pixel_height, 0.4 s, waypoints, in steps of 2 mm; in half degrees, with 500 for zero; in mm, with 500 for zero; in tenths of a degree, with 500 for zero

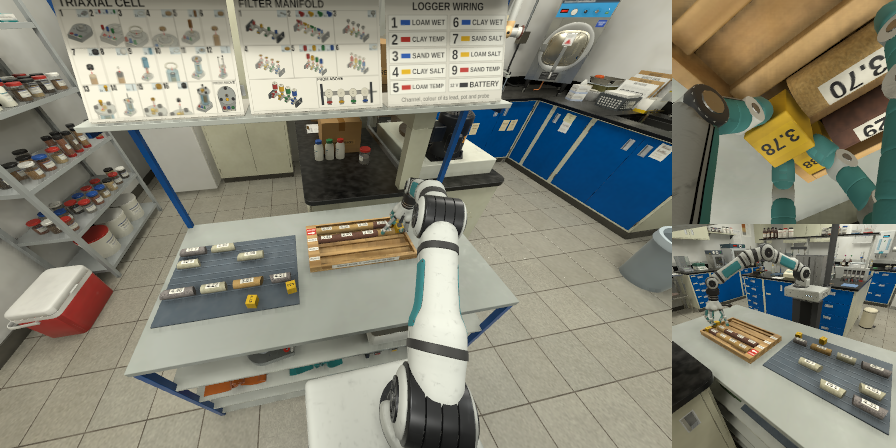R 306 741 792, -3 98 18, -16 -18 97, 35, tips 0 -26 147, 89 -29 145, 15 20 146, -15 20 146, -89 -29 145. Base. Camera 1664, 0 68 73, 100 0 0

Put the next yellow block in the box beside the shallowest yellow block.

R398226457499501500486t500509496i501500500m499492497r501494498l499500500 B500500500
